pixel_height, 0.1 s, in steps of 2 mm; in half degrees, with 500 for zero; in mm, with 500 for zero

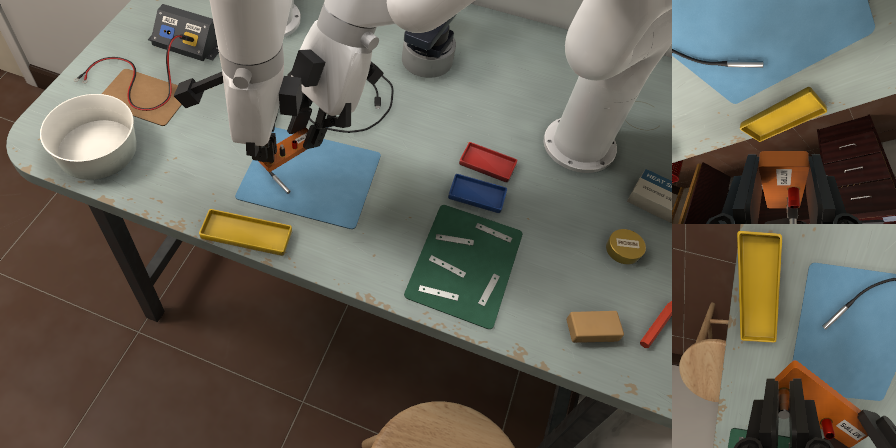R -92 690 602, 1 100 0, 17 0 99, 7. L -31 707 653, -32 91 -27, 64 0 -77, 29. Camera 1679, 1 83 56, 100 -1 0

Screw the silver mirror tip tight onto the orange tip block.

R264141494501565501493 L307125486500499500471
